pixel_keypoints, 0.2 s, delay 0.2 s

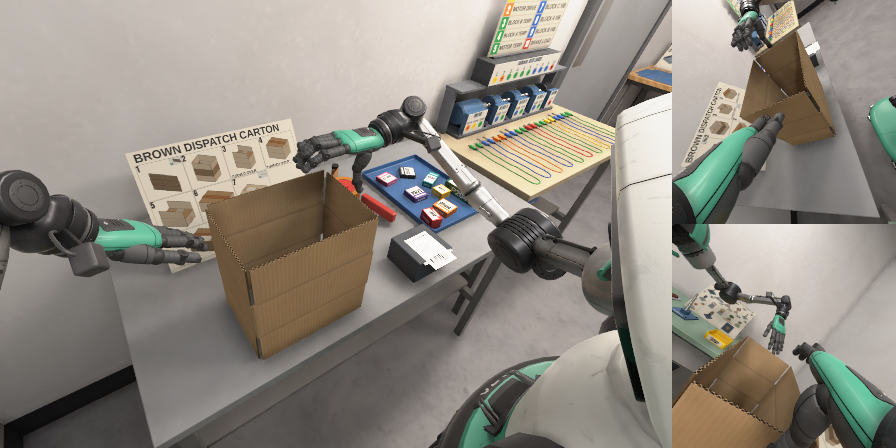R -10 -77 677, -53 80 29, -65 -16 -75, 96, tips 15 -36 107, 21 130 107, 4 130 108, -12 131 105, -31 125 83. L -277 94 503, -14 80 59, -51 45 -73, 29, tips 55 -104 74, 27 -143 97, 4 -154 102, -18 -145 97, -40 -120 88. Base. Camera 692, 7 -74 -66

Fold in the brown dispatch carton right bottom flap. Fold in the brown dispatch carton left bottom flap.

R519374502505461502465442502t500500500i500500500m500500500r500500500l500500500 L313501539311610531342579535t500500501i500499500m500501501r500500499l499498497 B500500500
